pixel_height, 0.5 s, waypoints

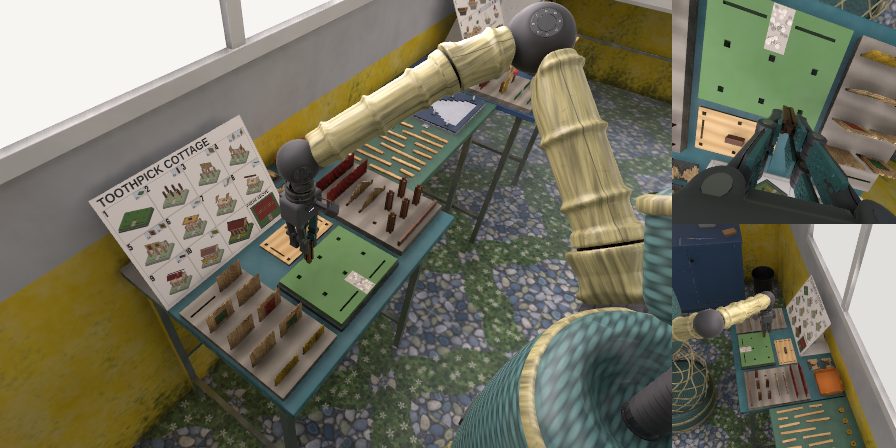R -53 760 669, 1 100 0, -60 1 -80, 15. Camera 890, 2 72 69, 100 -3 0

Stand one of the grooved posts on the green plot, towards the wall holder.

R293252110500500501485
